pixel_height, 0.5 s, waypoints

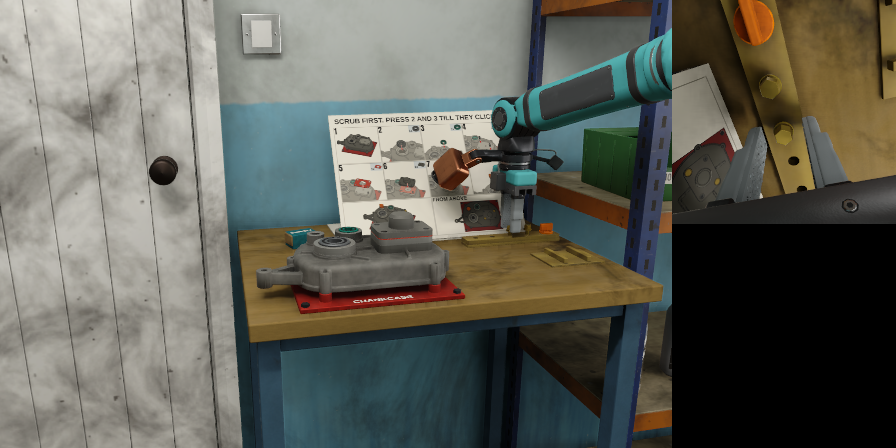R 366 321 1198, 0 100 0, 17 0 -98, 32. Camera 360, 0 25 97, 100 2 0

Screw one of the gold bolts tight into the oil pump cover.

R510223040500500500468
